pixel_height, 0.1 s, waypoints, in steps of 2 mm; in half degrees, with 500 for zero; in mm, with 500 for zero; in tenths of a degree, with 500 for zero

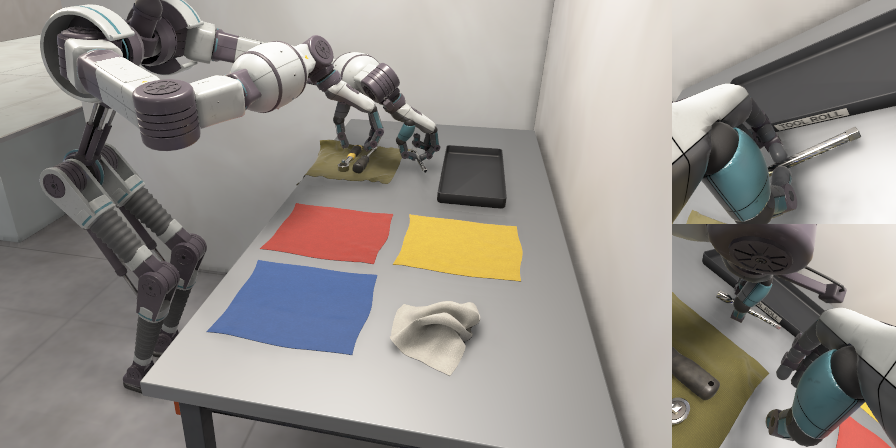R 55 454 1420, -1 100 0, 100 1 -9, 40, tips 21 28 153, 30 88 154, 6 88 154. L 238 542 1524, 0 100 -1, -99 0 -16, 0, tips 24 -43 133, 27 -69 135, 9 -56 78. Base. Camera 1435, 0 44 90, 100 0 0

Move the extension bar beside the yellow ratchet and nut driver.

R356141490500500500501t500501500i500500500m500500500 L417156451500502500500t501495498i501505497m500500500 B500500500
